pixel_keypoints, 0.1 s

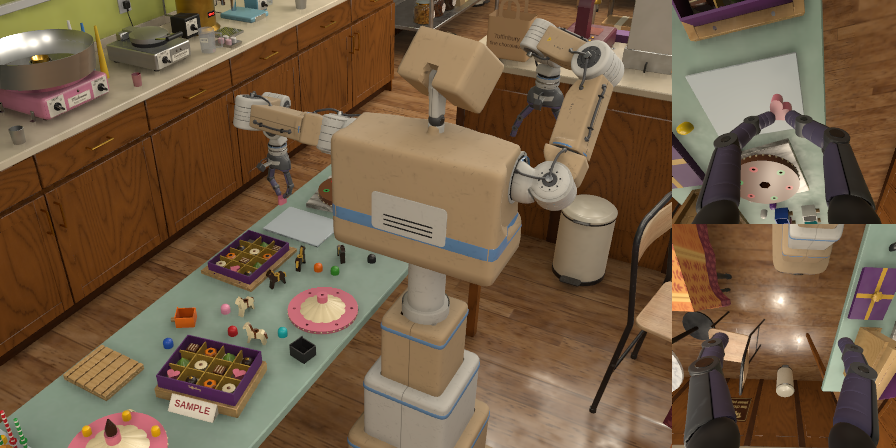R 548 -233 1968, 3 85 53, -85 -26 45, 126, tips 0 -74 146, 0 74 147. L -179 -102 2374, 2 84 54, -77 -33 55, 11, tips 0 9 146, 0 -18 146. Base. Camera 1298, -3 -84 -54

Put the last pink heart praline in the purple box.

R707307500728378500675362500 L438407495438455492444457497t500496498i500507497 B500500500
